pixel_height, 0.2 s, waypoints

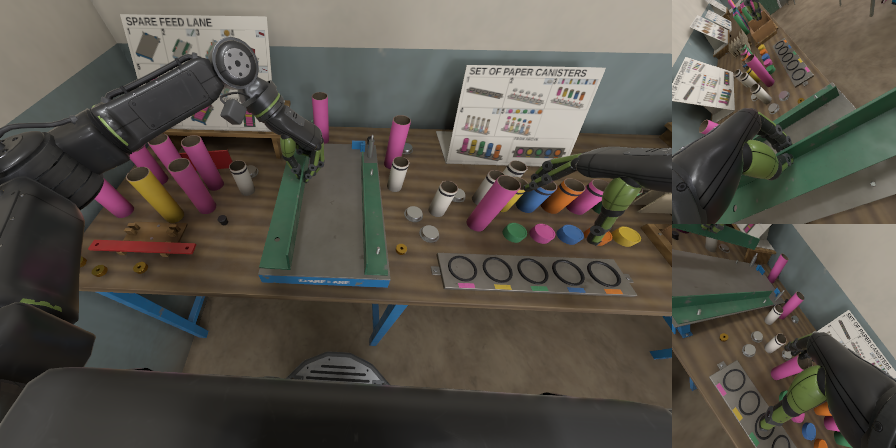R 367 316 250, 0 100 -1, -38 1 93, 96, tips 15 -12 123, 21 106 124, 4 106 125, -13 107 122, -28 104 102. L -69 375 392, -7 99 -11, -100 -7 -1, 0, tips 14 -40 124, 24 -52 125, 7 -53 124, -9 -38 58, -22 -40 51. Base. Head 3 55. Camera 611, 0 82 57, 100 0 0

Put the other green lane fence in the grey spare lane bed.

R560208296500500500500t500500500i500500500m500500500r500500500l500500500 L302173238500500500500t506464479i495520490m498517490r500500500l501500501 B506536500
